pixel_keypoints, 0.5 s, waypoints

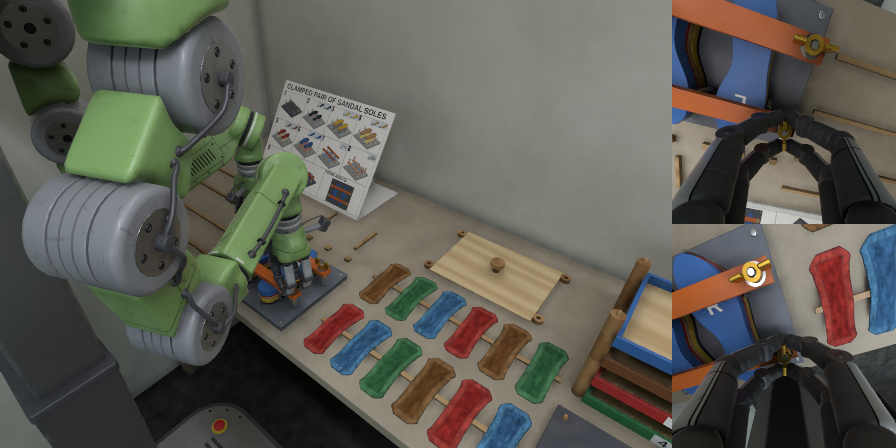R -90 123 902, 2 81 59, 52 50 -70, 0, tips 18 -7 146, 18 8 146, -18 8 146, -18 -7 146. L -186 3 1071, 1 81 59, -89 -26 37, 0, tips 19 8 146, 18 -6 146, -18 -6 146, -18 8 146. Base. Camera 709, -1 -81 -59

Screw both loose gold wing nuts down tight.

R451519500455583501456593499t500521487i500470481m500471482r500529482 L417436499421497502424503496t500478487i500528482m500530480r500469481 B500500500
